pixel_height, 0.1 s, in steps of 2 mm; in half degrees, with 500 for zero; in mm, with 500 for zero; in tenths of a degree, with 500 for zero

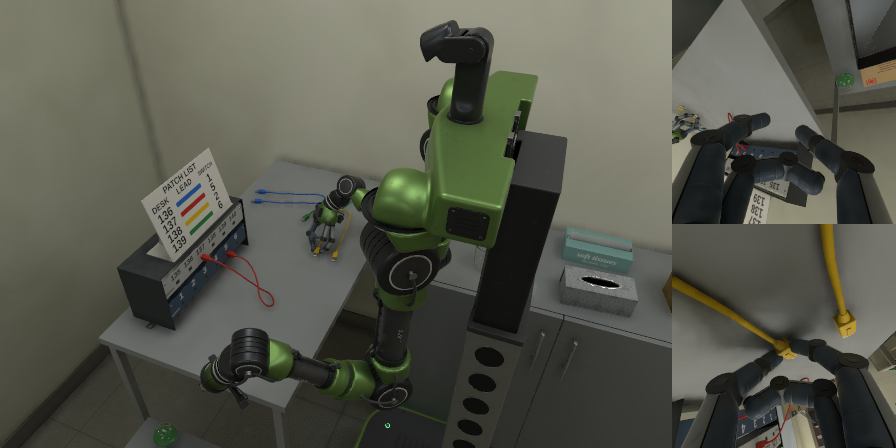R -70 1080 1302, -28 78 -57, 76 -18 -62, 0, tips 0 -10 144, 12 14 144, -12 -21 97. L -257 979 732, -13 79 60, -83 24 -50, 5, tips 0 21 146, 12 -23 146, -12 22 97. Base. Camera 1998, 0 60 80, 100 0 0

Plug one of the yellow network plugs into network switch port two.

R314243469500502500500t500516492i500479490m500500500 L225372510500500500499t500500500i500500500m500500501 B500500500
